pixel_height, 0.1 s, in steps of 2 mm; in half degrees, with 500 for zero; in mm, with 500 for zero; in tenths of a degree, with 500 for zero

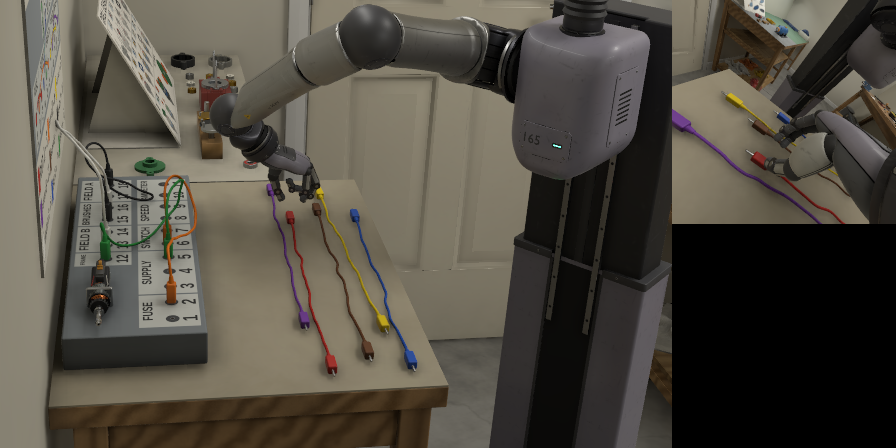R -38 769 1748, 3 97 25, 99 -6 12, 23, tips 12 21 104, 20 57 105, 6 58 105, -8 34 55. Base. Camera 1700, 2 42 91, 100 -5 0

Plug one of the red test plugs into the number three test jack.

R291196464500500500499t500500500i500499500m500501500r500500500 B500500500
